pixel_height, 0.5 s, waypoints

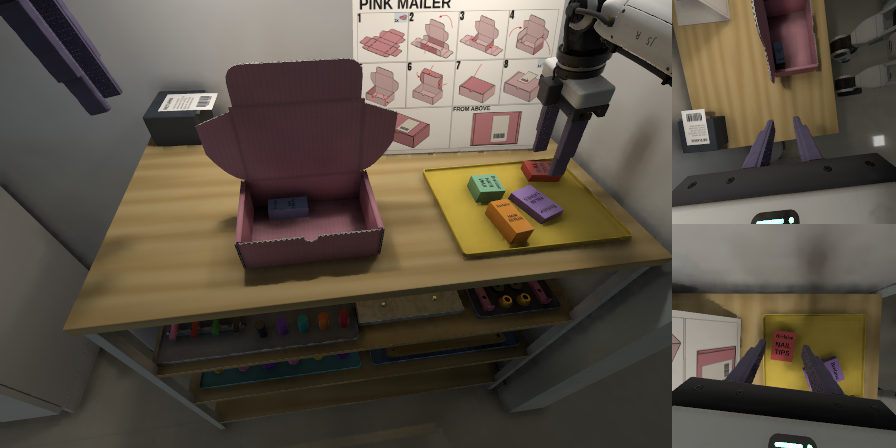R 413 372 509, 21 98 -1, -2 0 -100, 66. L -295 189 388, 18 98 2, 12 0 -99, 34. Head -8 48. Camera 423, 0 74 67, 100 0 0

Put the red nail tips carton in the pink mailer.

R542165028500500500460 L100094234 E500500
